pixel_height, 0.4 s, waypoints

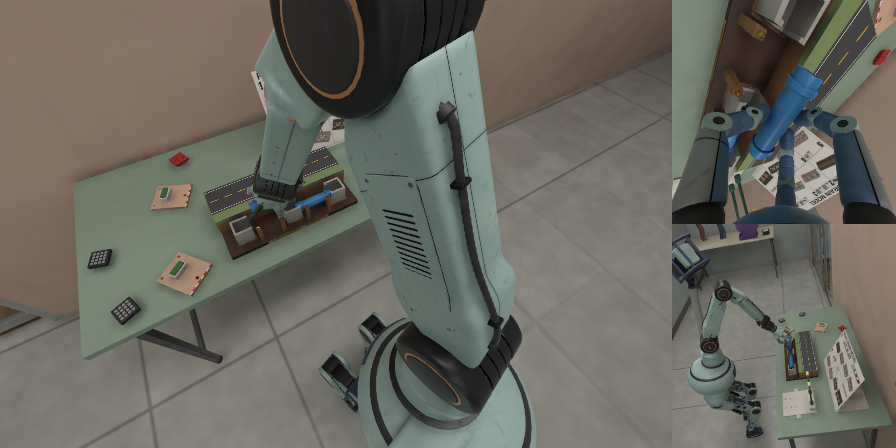R -176 570 462, -28 82 50, -41 -57 71, 26, tips 0 -26 147, 14 12 144, -14 13 144. Base. Camera 704, 0 84 55, 100 0 0

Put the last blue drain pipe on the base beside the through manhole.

R263206107499499501485t500513494i494492496m507491496 B500500500
